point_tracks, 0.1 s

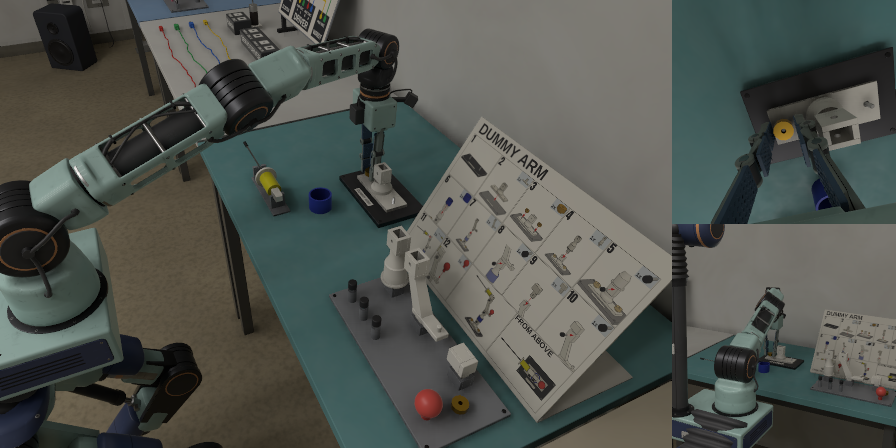R 81 -131 1210, 0 77 64, 40 58 -70, 30. Base. Camera 716, 0 -77 -64
0: (372.3, 120.3, 1.133)
1: (365.1, 161.2, 1.227)
2: (374.7, 172.2, 1.192)
base: (0.000, 0.000, 0.000)

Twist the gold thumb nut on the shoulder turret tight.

0: (372.2, 120.2, 1.133)
1: (364.6, 161.2, 1.227)
2: (374.9, 172.0, 1.192)
